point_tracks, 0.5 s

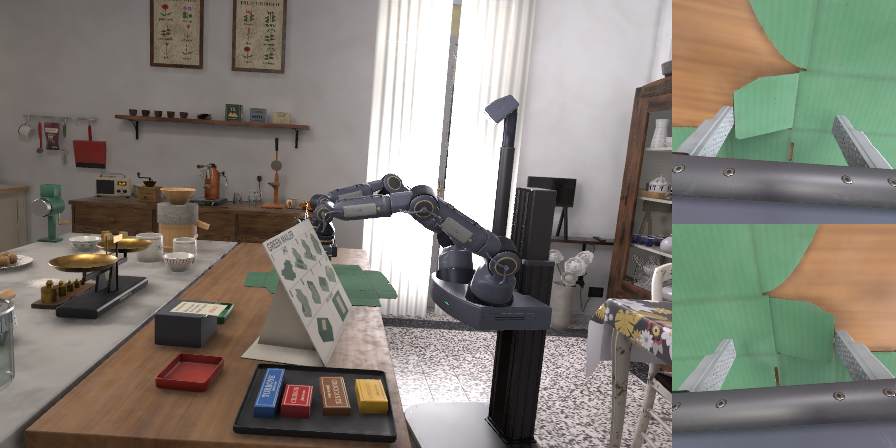R -69 143 1849, -5 99 10, -8 -10 99, 101. L -48 180 1602, -6 98 20, -8 -20 98, 101. Base. Camera 463, 6 -99 -15
0: (318.6, 229.2, 1.837)
1: (317.9, 263.0, 1.789)
2: (316.5, 257.5, 1.908)
10: (322.7, 242.1, 1.578)
11: (319.8, 271.6, 1.661)
12: (321.8, 282.8, 1.543)
base: (0.000, 0.000, 0.000)

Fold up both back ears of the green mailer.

0: (318.0, 235.4, 1.856)
1: (317.3, 268.9, 1.807)
2: (315.9, 263.4, 1.926)
10: (322.5, 251.0, 1.566)
11: (319.5, 280.1, 1.649)
12: (321.4, 292.3, 1.532)
